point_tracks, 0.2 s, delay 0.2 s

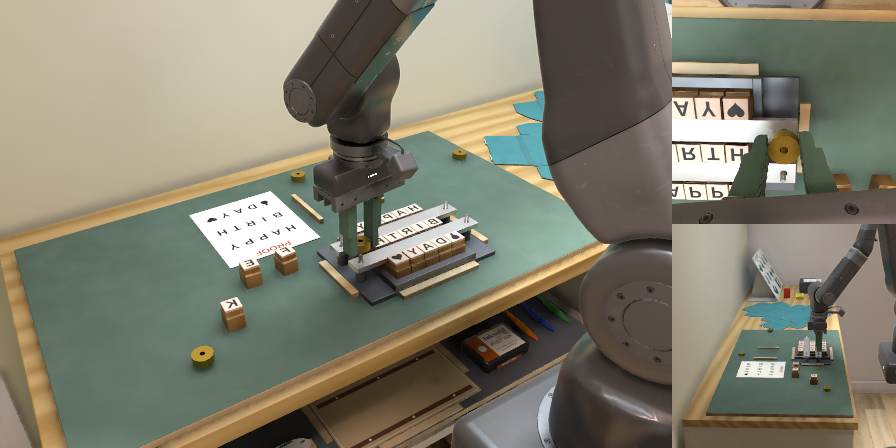R 33 22 811, 3 85 53, -80 34 -50, 25. Base. Camera 528, -3 -85 -52
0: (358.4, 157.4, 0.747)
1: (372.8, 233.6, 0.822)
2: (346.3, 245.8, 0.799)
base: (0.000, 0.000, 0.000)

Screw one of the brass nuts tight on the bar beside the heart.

0: (358.7, 164.4, 0.753)
1: (365.9, 242.8, 0.821)
2: (354.2, 248.3, 0.811)
